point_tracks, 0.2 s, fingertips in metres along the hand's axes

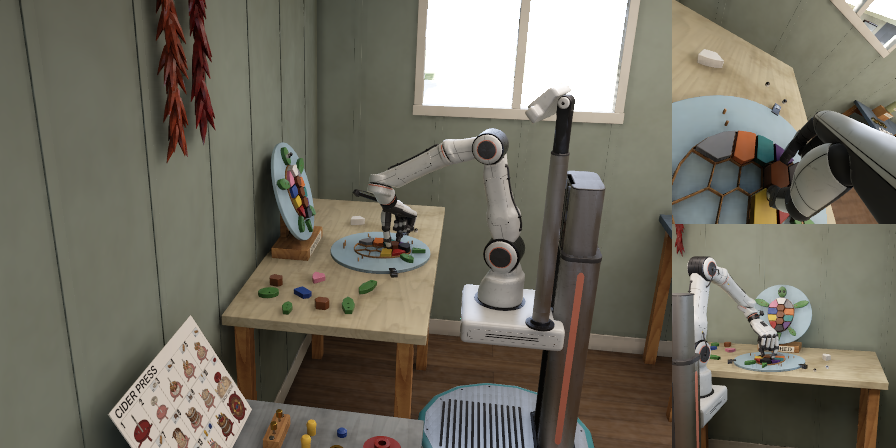R 218 65 2636, 0 94 34, 60 -27 75, 25, tips 22 35 177, 22 98 178, 9 64 89, -15 61 79, -31 59 72. Base. Camera 1032, 1 -94 -35
0: (393.9, 210.1, 2.595)
1: (389.6, 241.9, 2.620)
2: (396.0, 238.5, 2.653)
3 thumb: (0.022, 0.035, 0.177)
4 index: (0.022, 0.098, 0.178)
5 middle: (0.009, 0.064, 0.089)
6 ring: (-0.015, 0.061, 0.079)
7 little: (-0.031, 0.059, 0.072)
base: (0.000, 0.000, 0.000)

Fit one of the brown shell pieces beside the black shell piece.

0: (393.9, 210.1, 2.595)
1: (389.5, 241.9, 2.619)
2: (396.1, 238.4, 2.654)
3 thumb: (0.022, 0.034, 0.177)
4 index: (0.022, 0.099, 0.178)
7 little: (-0.030, 0.059, 0.072)
